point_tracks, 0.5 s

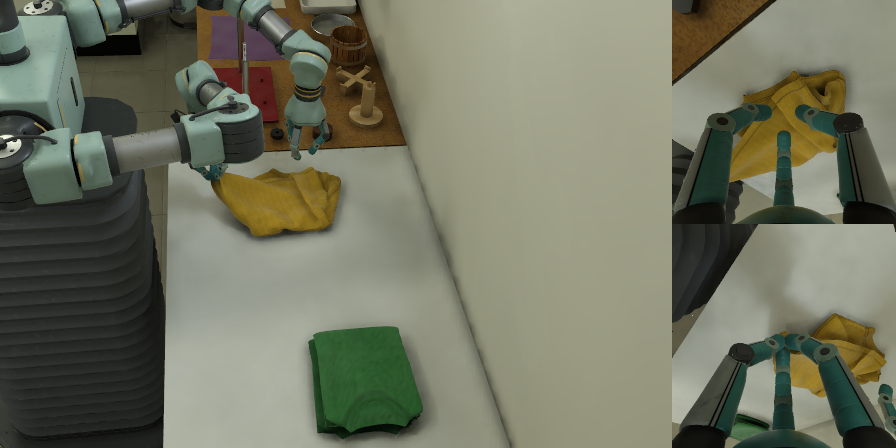R -282 -115 1635, 0 72 69, 91 -28 30, 0, tips 0 -7 148, 7 5 148, -8 3 147. L -82 -180 1724, -11 74 66, 98 -2 19, 32, tips 0 24 147, 21 -12 146, -21 -12 147. Base. Camera 1995, 6 -70 -71
0: (204.4, 129.1, 1.552)
1: (206.4, 173.3, 1.632)
2: (215.1, 171.0, 1.638)
3: (0.000, -0.007, 0.148)
4: (0.007, 0.005, 0.148)
5: (-0.008, 0.003, 0.147)
10: (305.0, 105.4, 1.645)
11: (311.6, 148.0, 1.729)
12: (290.2, 148.1, 1.719)
13: (0.000, 0.024, 0.147)
14: (0.021, -0.012, 0.146)
15: (-0.021, -0.012, 0.147)
base: (0.000, 0.000, 0.000)

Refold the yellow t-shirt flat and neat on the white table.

0: (204.4, 129.1, 1.552)
1: (203.0, 174.2, 1.630)
2: (218.3, 170.1, 1.640)
3: (0.000, 0.013, 0.136)
4: (-0.017, -0.010, 0.131)
5: (0.014, -0.008, 0.132)
10: (298.6, 107.6, 1.643)
11: (306.5, 149.4, 1.727)
12: (290.7, 150.5, 1.722)
13: (0.000, 0.020, 0.145)
14: (0.016, -0.009, 0.144)
15: (-0.015, -0.009, 0.145)
